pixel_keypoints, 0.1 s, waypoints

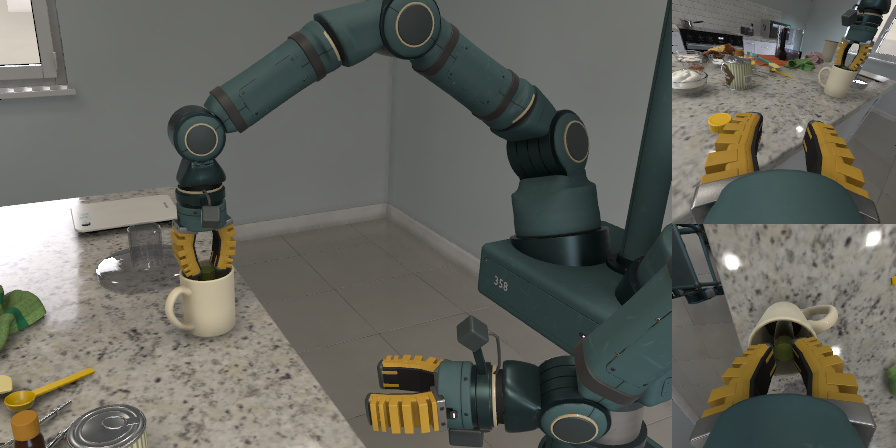R -194 59 933, -1 93 36, -87 17 -46, 20. L 53 186 697, -96 4 29, 26 -35 90, 46. Camera 500, 1 -93 -36

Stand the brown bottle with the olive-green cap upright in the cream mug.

R364437498384547501354557496 L657755499552724497541772503
